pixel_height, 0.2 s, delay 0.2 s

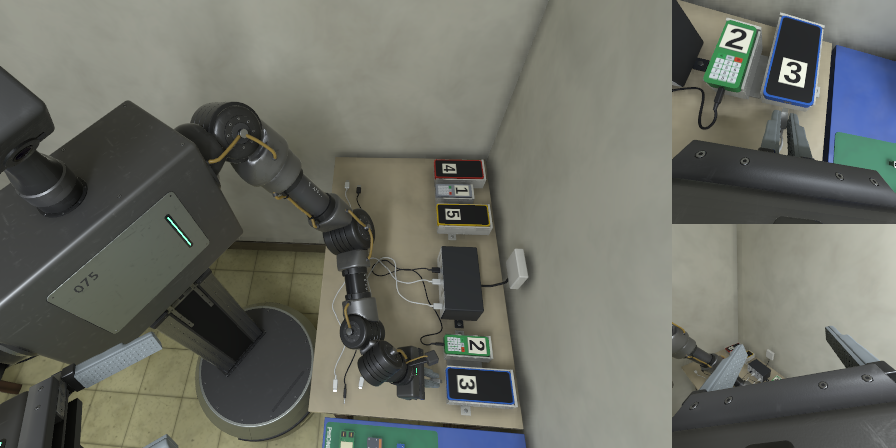R -189 358 51, 86 7 50, 48 -41 -77, 110. L 163 1042 169, 64 76 -5, -8 0 -100, 11. Base. Camera 1104, -6 86 51, 100 7 0

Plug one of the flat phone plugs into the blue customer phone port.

R150391746 L436381056500500500489 B500500500
